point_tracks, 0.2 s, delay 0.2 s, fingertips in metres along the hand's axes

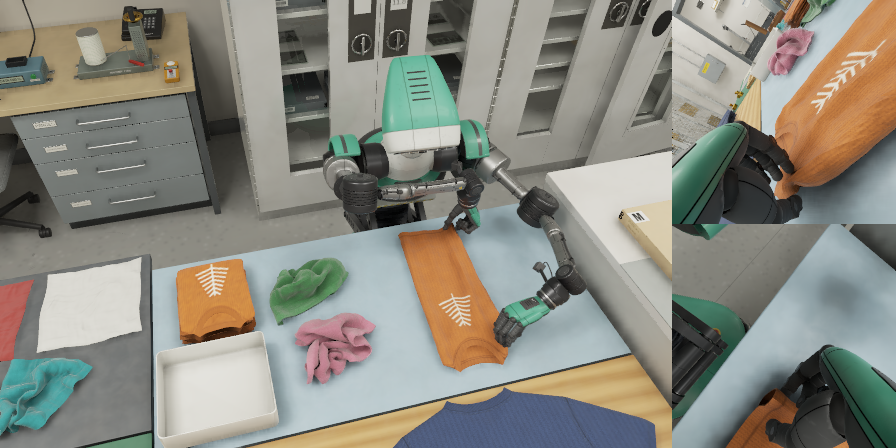R 362 11 1732, -52 62 58, 82 18 54, 11, tips 15 28 124, 15 65 125, 6 43 73, -10 40 66, -21 39 58. L 449 298 1447, -20 88 43, 95 7 30, 23, tips 15 -28 124, 21 -66 125, 4 -66 125, -12 -66 121, -27 -69 109. Base. Camera 2077, -1 -70 -71
0: (475.6, 201.9, 1.662)
1: (446.6, 225.7, 1.723)
2: (453.6, 227.4, 1.740)
3 thumb: (0.015, 0.028, 0.124)
4 index: (0.015, 0.065, 0.125)
5 middle: (0.006, 0.043, 0.073)
6 ring: (-0.010, 0.040, 0.066)
7 little: (-0.021, 0.039, 0.058)
10: (521.3, 298.7, 1.396)
11: (512.7, 336.3, 1.453)
12: (498.6, 336.2, 1.441)
13 thumb: (0.015, -0.028, 0.124)
14 index: (0.021, -0.066, 0.125)
15 middle: (0.004, -0.066, 0.125)
16 ring: (-0.012, -0.066, 0.121)
17 little: (-0.027, -0.069, 0.109)
base: (0.000, 0.000, 0.000)

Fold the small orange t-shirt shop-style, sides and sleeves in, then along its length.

0: (477.6, 195.7, 1.644)
1: (447.1, 219.6, 1.703)
2: (456.2, 222.0, 1.725)
3 thumb: (0.015, 0.022, 0.125)
4 index: (0.015, 0.071, 0.125)
5 middle: (0.006, 0.044, 0.074)
6 ring: (-0.010, 0.040, 0.067)
7 little: (-0.021, 0.039, 0.059)
10: (524.6, 291.6, 1.375)
11: (517.6, 330.0, 1.434)
12: (499.6, 329.8, 1.418)
13 thumb: (0.015, -0.022, 0.124)
14 index: (0.021, -0.072, 0.125)
15 middle: (0.004, -0.072, 0.125)
16 ring: (-0.012, -0.072, 0.121)
17 little: (-0.027, -0.074, 0.109)
